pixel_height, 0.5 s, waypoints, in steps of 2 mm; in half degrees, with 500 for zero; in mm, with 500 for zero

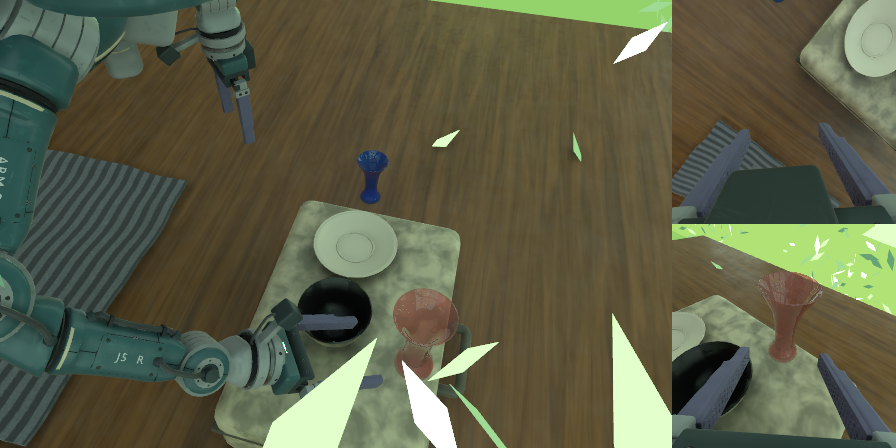R 29 663 312, 80 51 30, 35 0 -94, 80. L -168 576 687, 0 100 0, 49 0 -87, 80. Camera 911, 0 78 63, 100 0 0

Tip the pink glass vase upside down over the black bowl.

R400349102500501500500 L237120167
